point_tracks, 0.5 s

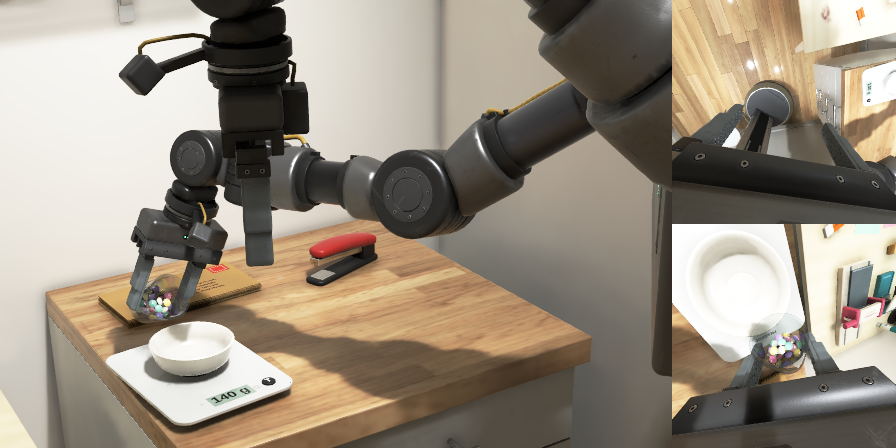R -236 103 1479, -35 90 26, -81 -15 -57, 56. L -64 -1 918, 3 94 35, -9 -35 93, 110. Camera 1573, -3 -94 -35
0: (184.9, 219.2, 1.447)
1: (181.9, 304.1, 1.500)
2: (130.1, 297.9, 1.457)
10: (248.1, 78.3, 0.876)
11: (255.0, 196.1, 0.979)
12: (258.5, 251.4, 0.858)

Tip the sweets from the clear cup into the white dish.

0: (193.3, 233.1, 1.430)
1: (160.2, 308.7, 1.485)
2: (128.3, 308.3, 1.418)
10: (248.8, 78.0, 0.876)
11: (255.6, 195.9, 0.979)
12: (259.2, 251.1, 0.857)
